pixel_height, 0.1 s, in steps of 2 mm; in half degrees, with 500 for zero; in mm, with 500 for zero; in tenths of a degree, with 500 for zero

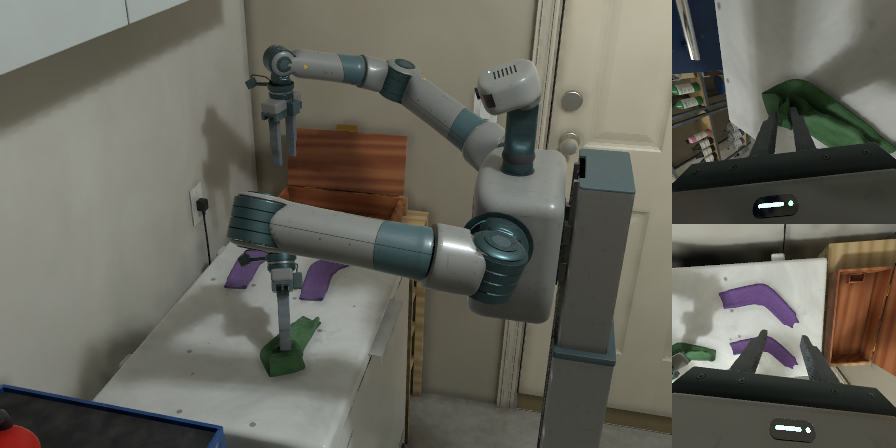R -153 719 1824, 0 100 0, 47 0 89, 62. L -132 968 1316, 5 83 -56, -7 56 82, 24. Base. Camera 1854, -1 45 89, 100 2 0

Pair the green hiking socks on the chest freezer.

R284155568 L284339444500500500504 B500500500
